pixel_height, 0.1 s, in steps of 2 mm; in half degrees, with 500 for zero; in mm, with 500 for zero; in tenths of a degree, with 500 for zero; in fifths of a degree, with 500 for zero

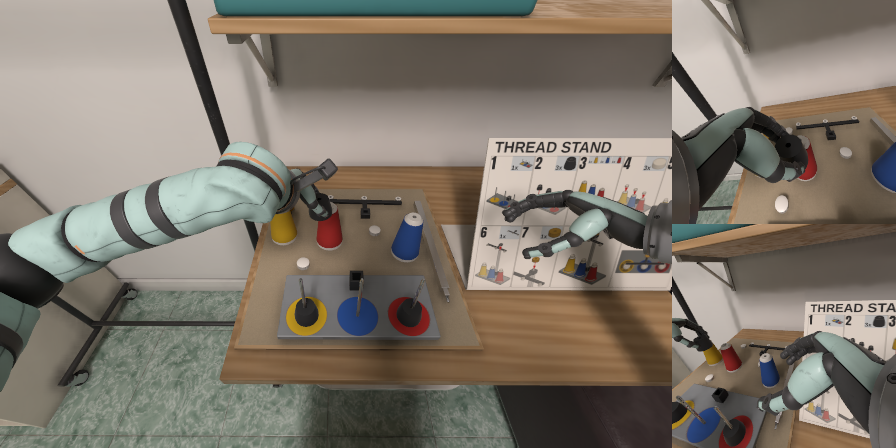R 257 267 251, -76 64 8, 11 0 99, 60, tips 13 3 105, 18 75 105, 3 76 105. L -31 316 366, 51 84 20, 36 1 -93, 34, tips 13 -16 104, 18 -62 105, 3 -64 105. Base. Head 0 31. Camera 1272, 0 71 70, 100 0 0

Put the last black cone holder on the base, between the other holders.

R521230502500500500501t500500499i500501501m500500500 L331217483499507499486t501490498i500507499m501504499 B500500500
